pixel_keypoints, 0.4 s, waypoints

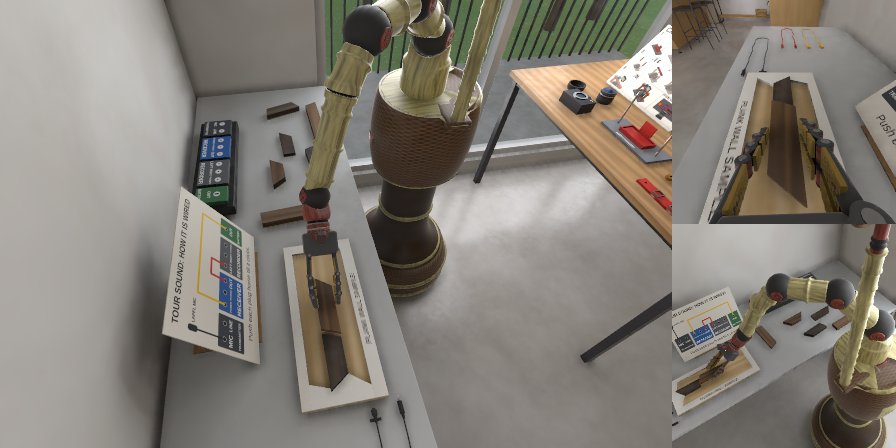R -27 199 986, 11 99 -3, -98 10 -16, 48. Base. Camera 960, 0 -64 -77

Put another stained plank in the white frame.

R484544505499607505478612506 B500500500
